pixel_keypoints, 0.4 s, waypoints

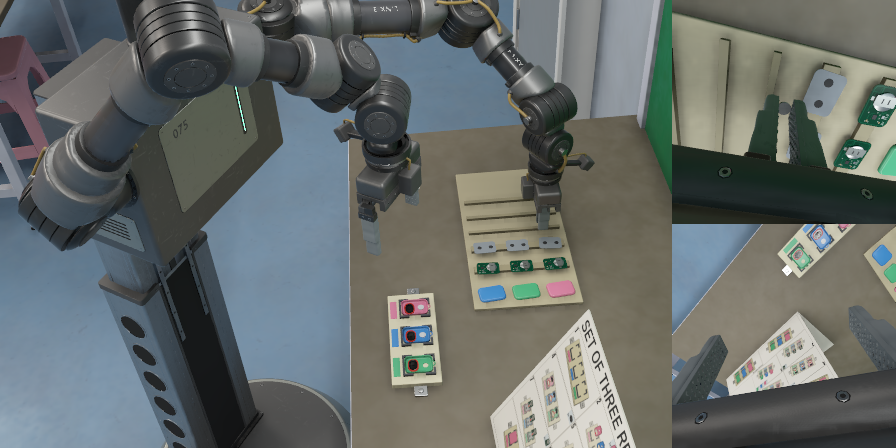R 87 -4 1358, 11 73 68, 52 -62 59, 110. L 427 -7 1859, 11 73 68, 0 68 -73, 11. Camera 1349, -11 -73 -68

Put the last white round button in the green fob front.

R550403500535535500576456500 L664495449664568453663554451
